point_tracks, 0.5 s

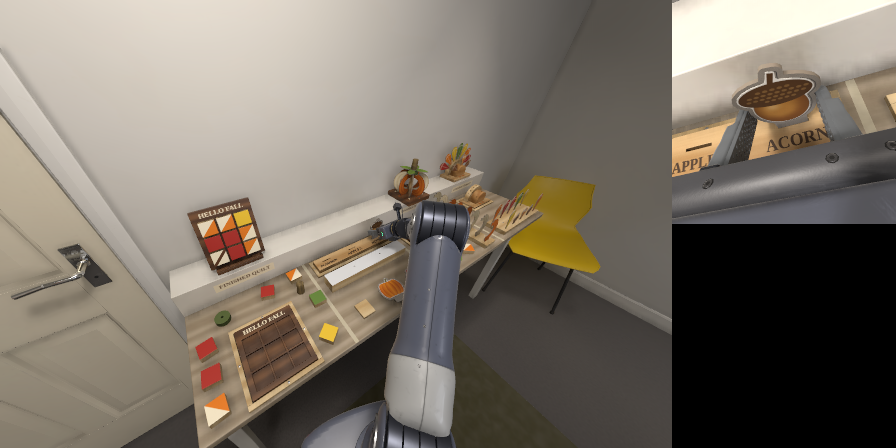R 176 25 963, -44 5 90, 85 -32 43, 59. Base. Camera 664, 0 -81 -59
0: (394.7, 228.0, 0.855)
1: (368.7, 231.9, 0.946)
2: (382.8, 225.9, 0.980)
base: (0.000, 0.000, 0.000)

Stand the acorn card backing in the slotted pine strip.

0: (394.4, 230.2, 0.861)
1: (366.8, 234.7, 0.948)
2: (384.1, 227.0, 0.990)
